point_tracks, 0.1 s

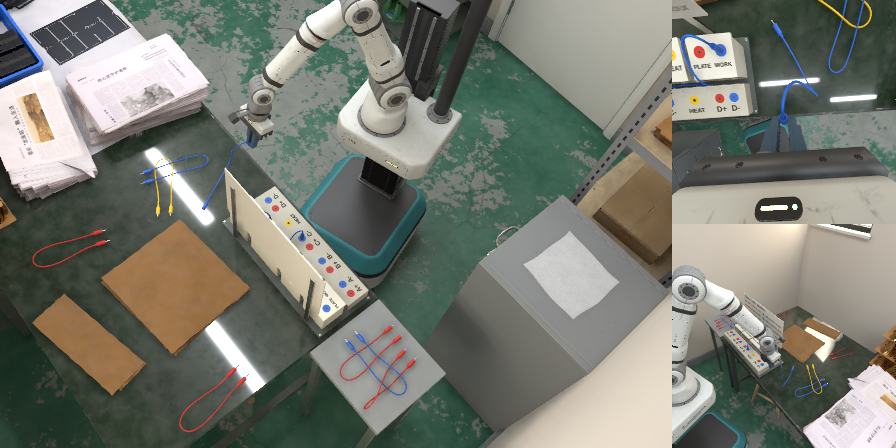R -264 -257 2061, -23 57 79, -65 -69 31, 11. Base. Camera 1888, 10 -49 -87
0: (256.2, 114.2, 1.967)
1: (254.0, 144.2, 2.056)
2: (248.0, 137.7, 2.066)
base: (0.000, 0.000, 0.000)

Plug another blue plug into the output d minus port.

0: (262.7, 120.6, 1.976)
1: (257.5, 151.7, 2.058)
2: (252.7, 148.1, 2.063)
